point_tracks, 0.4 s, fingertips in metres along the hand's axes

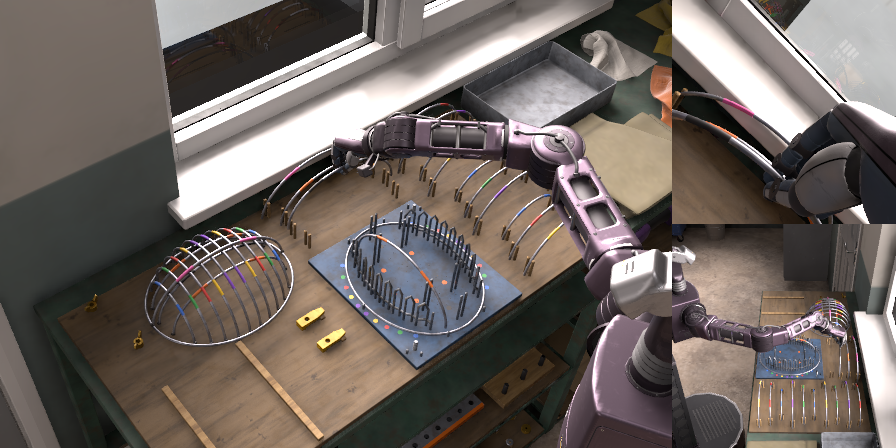R 13 -107 1665, -16 58 80, -69 -65 33, 0, tips 13 36 104, 18 45 105, 3 42 105, -11 42 102, -24 40 92. Base. Camera 1269, 3 -68 -73
0: (352.7, 126.7, 1.569)
1: (345.2, 171.1, 1.662)
2: (338.1, 164.7, 1.668)
3 thumb: (0.013, 0.036, 0.104)
4 index: (0.018, 0.045, 0.105)
5 middle: (0.003, 0.042, 0.105)
6 ring: (-0.011, 0.042, 0.102)
7 little: (-0.024, 0.040, 0.092)
base: (0.000, 0.000, 0.000)

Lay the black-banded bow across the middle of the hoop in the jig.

0: (354.0, 116.4, 1.550)
1: (346.4, 161.9, 1.643)
2: (339.3, 155.5, 1.650)
3 thumb: (0.013, 0.042, 0.102)
4 index: (0.017, 0.041, 0.104)
5 middle: (0.004, 0.041, 0.105)
6 ring: (-0.010, 0.040, 0.102)
7 little: (-0.023, 0.039, 0.092)
